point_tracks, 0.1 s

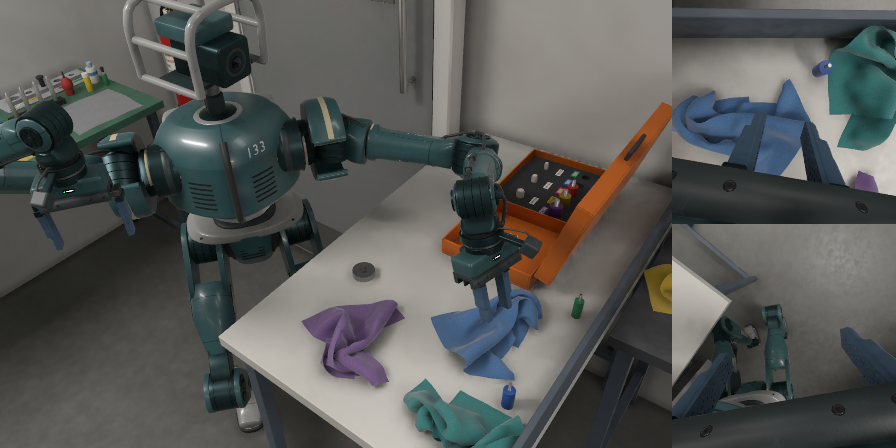R -415 17 985, 9 78 62, -97 21 -11, 110. L 272 142 979, 26 88 39, -81 42 -41, 37. Base. Camera 879, -9 -78 -62
0: (66.5, 174.9, 0.911)
1: (131.6, 225.3, 0.993)
2: (54.4, 241.1, 0.978)
10: (483.0, 245.4, 0.932)
11: (482.8, 314.5, 0.967)
12: (505.9, 298.5, 0.990)
base: (0.000, 0.000, 0.000)

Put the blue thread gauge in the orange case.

0: (66.3, 175.1, 0.911)
1: (131.5, 225.5, 0.993)
2: (54.3, 241.3, 0.978)
10: (487.5, 267.7, 0.901)
11: (487.0, 339.0, 0.934)
12: (512.4, 323.0, 0.955)
